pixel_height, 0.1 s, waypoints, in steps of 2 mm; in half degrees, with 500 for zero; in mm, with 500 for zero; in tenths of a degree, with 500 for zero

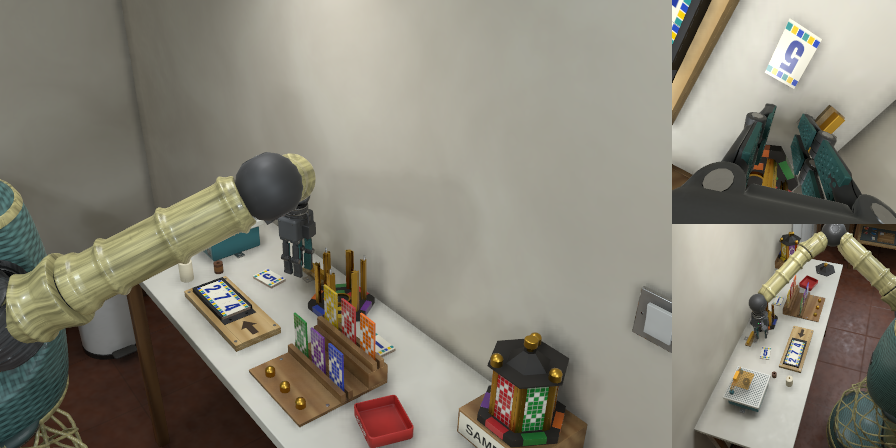R -117 923 1509, 0 100 0, 54 0 84, 32. Base. Camera 1789, -1 47 88, 100 2 0

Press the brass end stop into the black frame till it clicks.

R306259433501517499500 B500500500
